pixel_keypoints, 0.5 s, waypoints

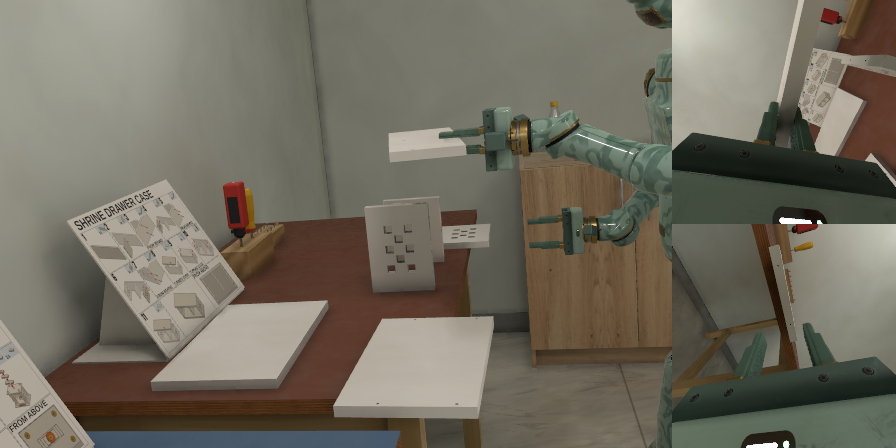R 497 24 2019, -97 7 23, -12 -97 -22, 50. L 206 -152 1497, -95 4 31, 10 98 20, 17. Base. Camera 1297, -11 -97 -21

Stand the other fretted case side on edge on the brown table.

R689507514642530514640491514 L674371501609384499609368501 B500500500
